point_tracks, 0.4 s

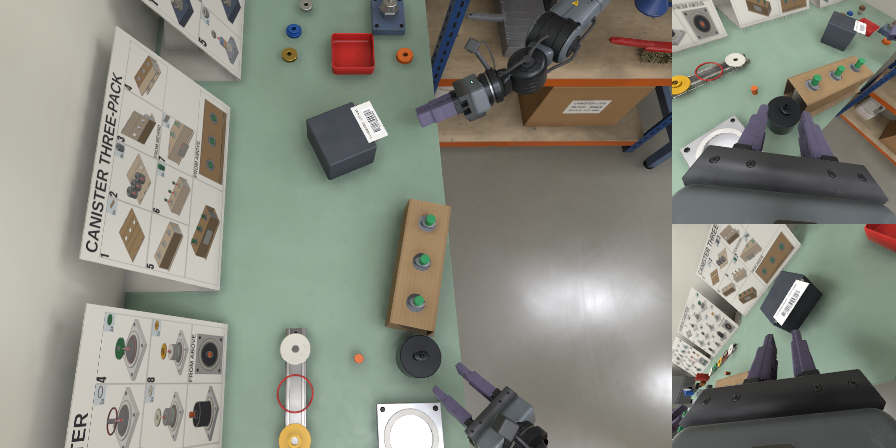R 179 -220 973, -89 34 29, 6 -55 83, 23. L 190 261 781, -56 -40 72, 74 -63 23, 44. Base. Camera 954, 3 -32 -95
0: (480.9, 89.9, 0.938)
1: (424.0, 118.7, 0.955)
2: (422.0, 111.0, 0.991)
10: (512.7, 435.5, 0.694)
11: (464.8, 369.0, 0.788)
12: (438.0, 396.6, 0.773)
base: (0.000, 0.000, 0.000)

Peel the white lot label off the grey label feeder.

0: (476.4, 94.5, 0.950)
1: (419.8, 119.8, 0.957)
2: (417.8, 115.2, 0.996)
10: (512.6, 435.4, 0.694)
11: (464.8, 368.9, 0.788)
12: (437.9, 396.5, 0.773)
